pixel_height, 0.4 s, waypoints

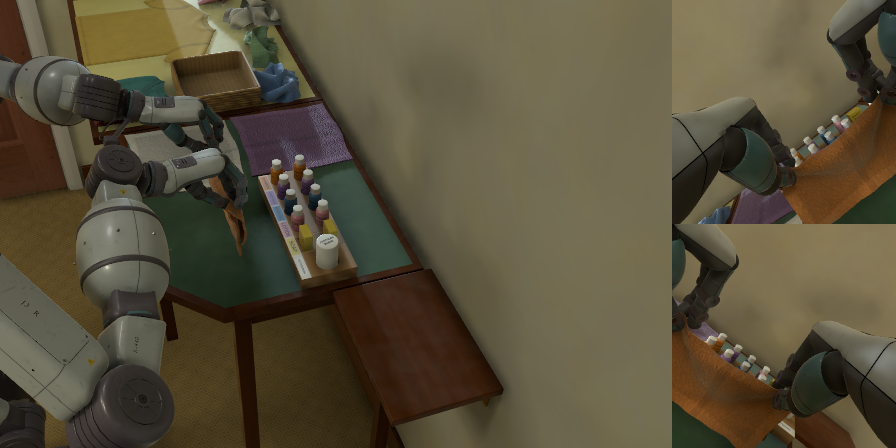R -174 967 1110, 47 86 17, 76 -50 42, 0, tips 22 43 155, 31 63 155, 5 62 155. L -234 969 1278, 48 86 16, -85 50 -15, 0, tips 22 -43 154, 30 -63 155, 6 -62 154. Base. Camera 1134, 2 68 73, 100 -3 0

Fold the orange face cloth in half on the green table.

R230197168t501526491i498487495m501492496 L211146165t502477492i499515494m500505497 B500500500
